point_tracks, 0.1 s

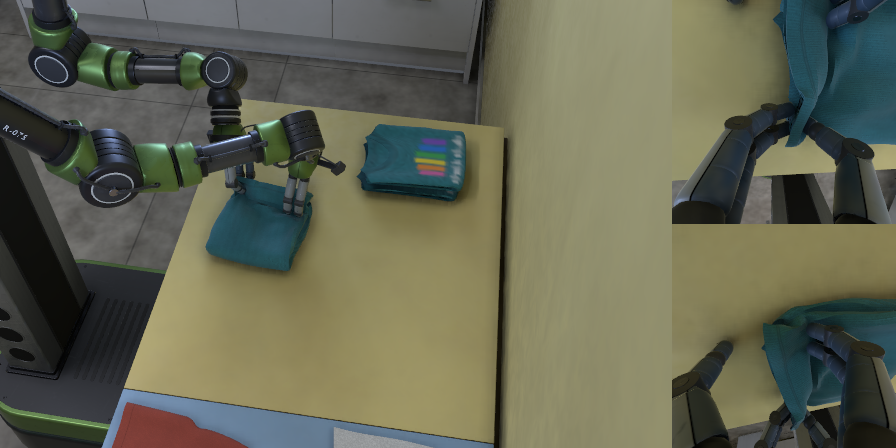R -79 -52 1611, -13 70 70, -21 67 -71, 82, tips 0 -66 143, 12 32 147, -12 33 146. L -191 -87 1620, 18 72 67, -20 70 -69, 0, tips 0 20 143, 12 3 144, -12 5 144. Base. Camera 1994, 0 -63 -77
0: (303.3, 153.9, 1.526)
1: (303.0, 182.3, 1.647)
2: (291.1, 214.2, 1.575)
3: (0.000, -0.066, 0.143)
4: (0.012, 0.032, 0.147)
5: (-0.012, 0.033, 0.146)
10: (227.6, 135.6, 1.539)
11: (242.0, 184.3, 1.613)
12: (244.7, 178.0, 1.627)
13: (0.000, 0.020, 0.143)
14: (0.012, 0.003, 0.144)
15: (-0.012, 0.005, 0.144)
base: (0.000, 0.000, 0.000)

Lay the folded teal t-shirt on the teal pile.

0: (303.2, 155.5, 1.533)
1: (301.7, 186.3, 1.648)
2: (291.1, 214.1, 1.583)
3: (0.000, -0.064, 0.143)
4: (0.012, 0.034, 0.147)
5: (-0.012, 0.034, 0.147)
10: (227.8, 135.5, 1.540)
11: (242.2, 184.3, 1.613)
12: (244.9, 177.9, 1.627)
13: (0.000, 0.001, 0.135)
14: (0.012, 0.018, 0.136)
15: (-0.012, 0.019, 0.136)
